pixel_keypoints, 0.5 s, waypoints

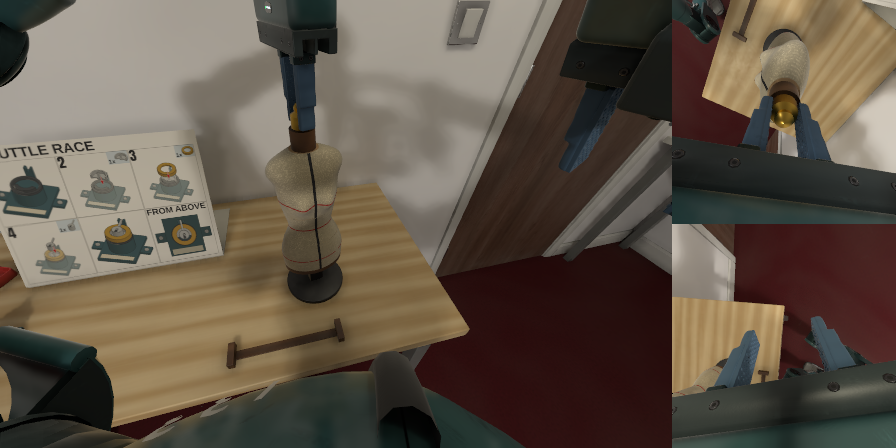R 215 -38 180, 36 52 77, 50 59 -63, 57. L -46 -143 323, -1 73 69, -49 -60 63, 25. Base. Head 11 43. Camera 485, 0 -73 -68

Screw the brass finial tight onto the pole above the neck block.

R910109500 L454150499456327511473348486 B500500500
